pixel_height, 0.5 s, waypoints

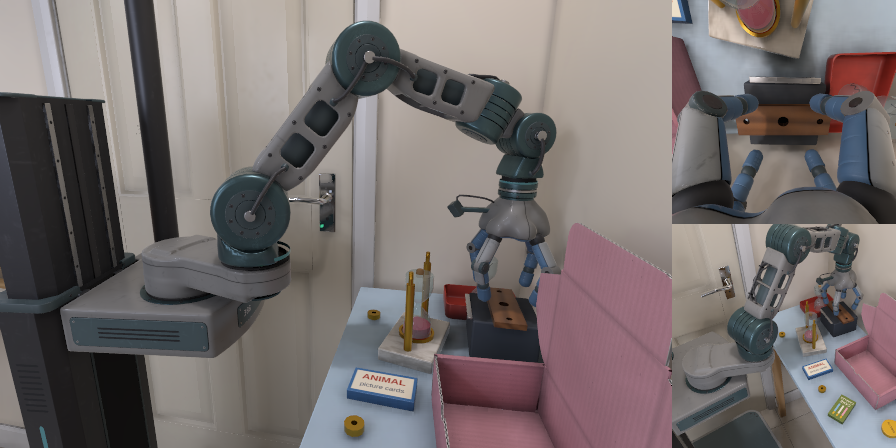R 303 284 646, 0 100 0, 86 0 52, 92, tips 0 -55 157, 56 0 157, 0 55 157, -56 0 157. Base. Camera 406, 0 26 97, 100 0 0

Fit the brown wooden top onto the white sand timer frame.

R503301090500500500500t500500500i500500500m500501500r499500500 B500500500
